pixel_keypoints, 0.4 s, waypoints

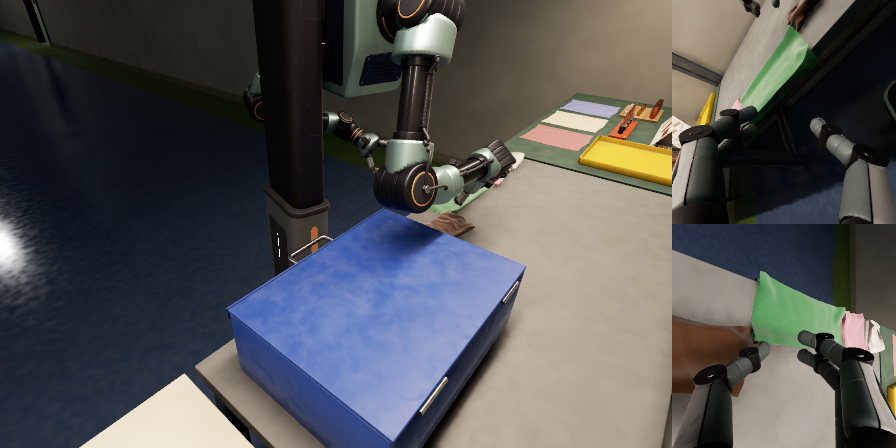R 372 -96 1173, -5 26 96, 47 -85 25, 30, tips 0 -24 146, 12 23 147, -12 23 146. L 201 -209 1391, 76 64 -12, -62 77 16, 59, tips 0 38 146, 12 -37 147, -12 -37 147. Base. Camera 1458, 0 -84 -54

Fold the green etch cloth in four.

R641420513625459506624441508t500500500i500499501m500500501 L534398504555441499569407482t500500500i500500500m500500500 B500500500
